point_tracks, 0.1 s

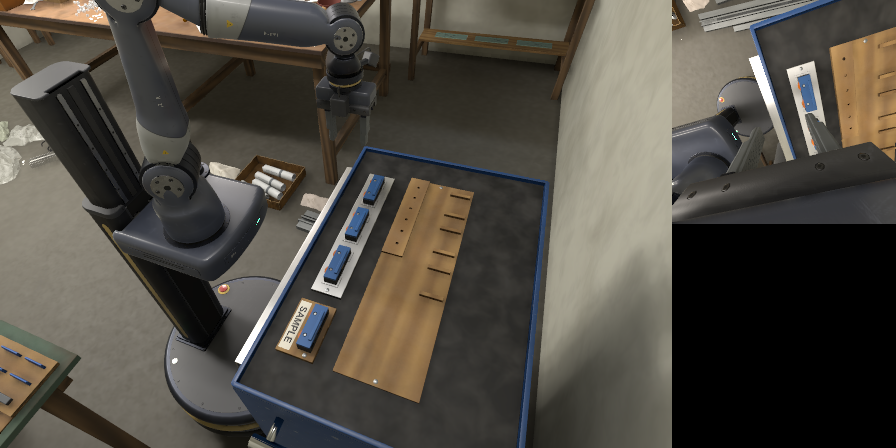R 27 -188 869, 7 67 74, 93 23 -30, 60. Base. Camera 678, -7 -67 -74
0: (344.5, 83.7, 0.779)
1: (330.3, 132.2, 0.880)
2: (365.1, 138.4, 0.857)
base: (0.000, 0.000, 0.000)

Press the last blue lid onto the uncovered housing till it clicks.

0: (343.7, 81.6, 0.778)
1: (329.4, 130.4, 0.879)
2: (364.2, 136.7, 0.855)
